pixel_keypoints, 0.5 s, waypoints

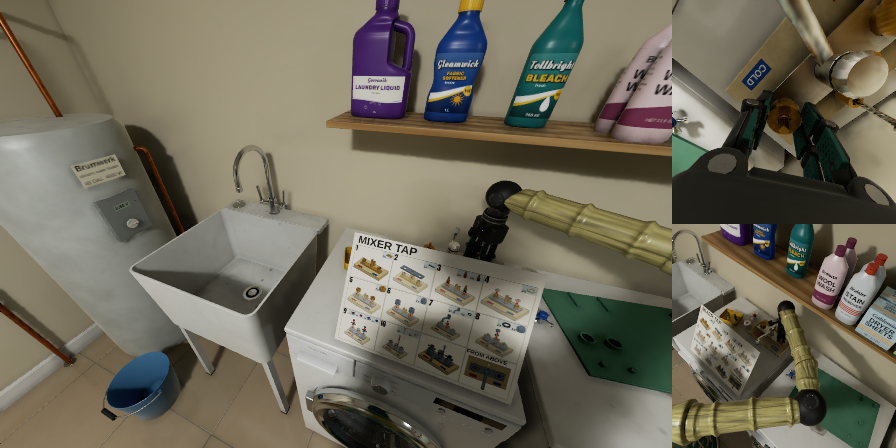R 476 112 792, 1 83 56, -14 -55 82, 39. Base. Camera 1477, 0 -83 -56

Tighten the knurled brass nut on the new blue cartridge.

R651506500636558500641541500 B500500500
